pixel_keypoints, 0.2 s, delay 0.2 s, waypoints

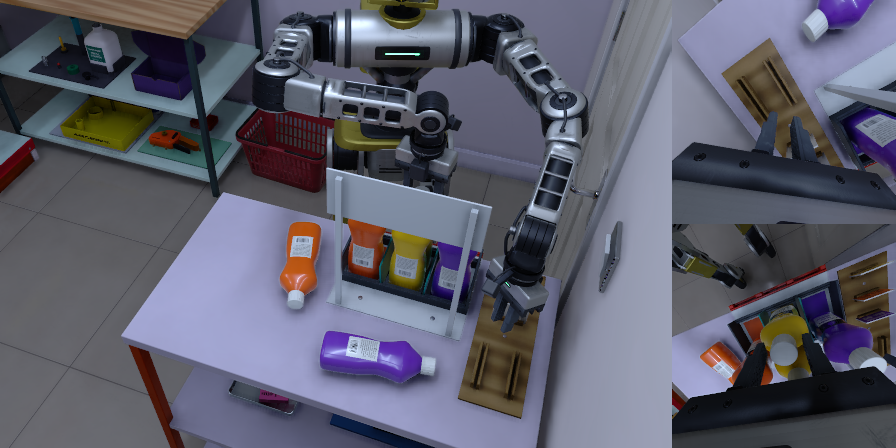R 176 -61 1310, 2 67 74, 88 34 -33, 50. L 315 182 1215, -10 77 64, -42 -61 67, 20. Base. Camera 1103, 0 -70 -72

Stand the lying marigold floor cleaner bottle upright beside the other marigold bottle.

R589386498569444498600460498 L682574500658631500670653500 B500500500
